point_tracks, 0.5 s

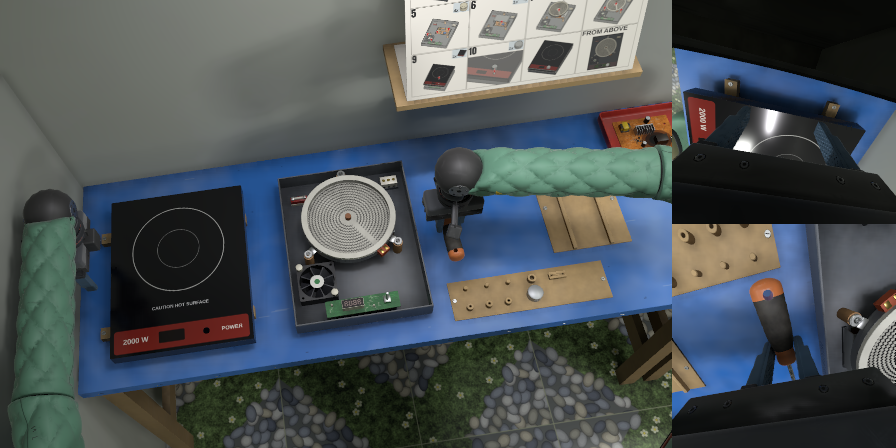R 232 2 1491, 5 46 89, -99 15 -3, 27. L -490 79 1443, 4 46 89, -14 -88 46, 90. Base. Camera 1415, -5 -46 -89
0: (453.1, 194.9, 1.385)
1: (458.4, 222.1, 1.492)
2: (436.2, 225.4, 1.491)
10: (68.0, 235.7, 1.337)
11: (90.6, 238.2, 1.468)
12: (89.5, 287.6, 1.417)
base: (0.000, 0.000, 0.000)

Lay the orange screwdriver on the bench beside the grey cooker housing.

0: (450.1, 211.4, 1.442)
1: (449.2, 237.2, 1.548)
2: (440.0, 238.6, 1.548)
10: (68.1, 235.6, 1.337)
11: (90.7, 238.1, 1.469)
12: (89.7, 287.5, 1.418)
